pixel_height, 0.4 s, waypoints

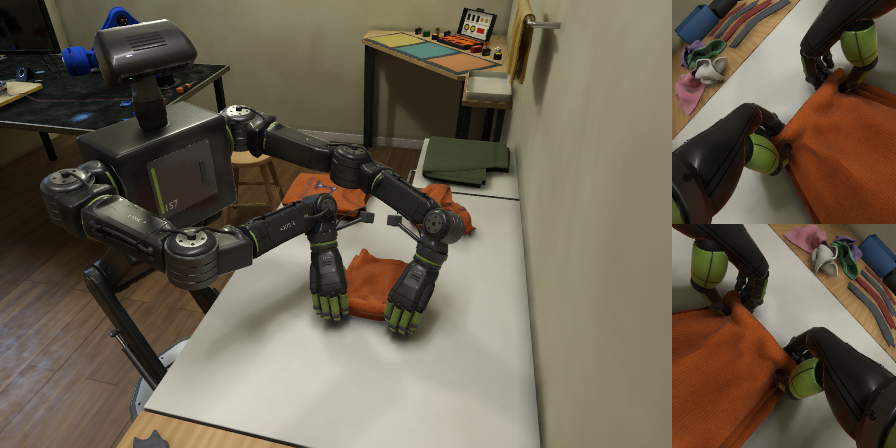R -3 760 804, 11 99 11, 8 10 -99, 11, tips 17 40 119, 21 64 124, 4 69 124, -13 71 121, -28 73 110. L 122 759 768, -5 99 16, 59 -10 80, 9, tips 17 -42 119, 21 -63 123, 4 -69 123, -13 -71 121, -27 -73 110. Base. Camera 776, -1 56 83, 100 2 0

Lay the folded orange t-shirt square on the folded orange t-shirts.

R340303017500500500489t500505500i500492499m500493499r500491500l500491500 L399313017500500500491t500496501i499507499m500507500r500509500l500510500 B500500500
